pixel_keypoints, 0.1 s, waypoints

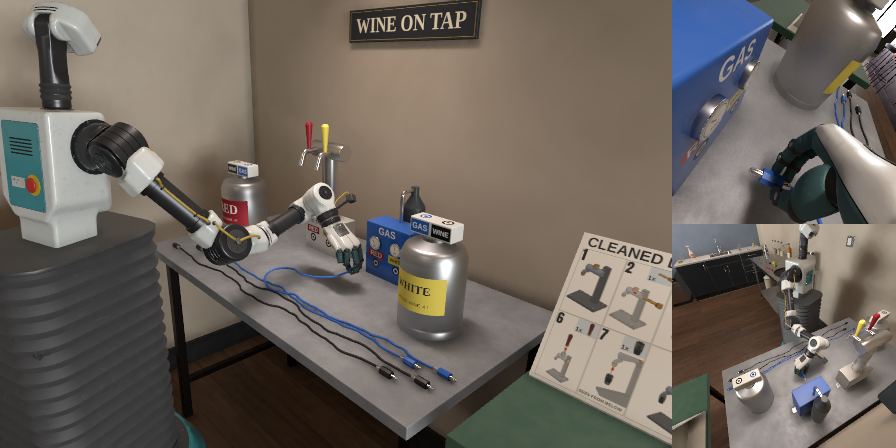R 44 126 1402, 10 92 39, 60 26 -76, 10, tips 15 35 124, 24 61 126, 6 58 125, -10 43 56, -22 42 51. Base. Camera 1363, 1 -95 -32

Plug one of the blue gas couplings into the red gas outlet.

R515506507516561504520564510t501516495i498491497m499495498r500500500l501499501 B500500500
